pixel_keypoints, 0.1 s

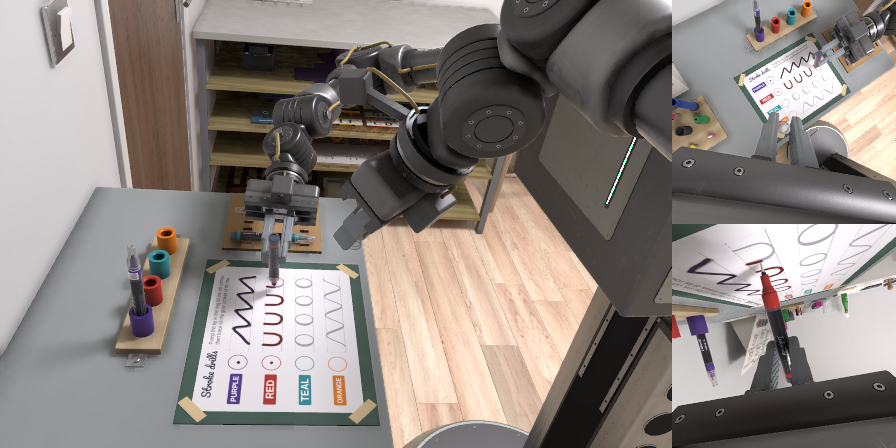R -90 43 827, -6 79 -61, 99 10 3, 14. L 19 7 570, -44 50 75, 67 -37 65, 14. Base. Camera 1481, 9 -82 -57

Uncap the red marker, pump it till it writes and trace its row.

R455447506438539507452541507 L583405500524503492511514508 B500500500
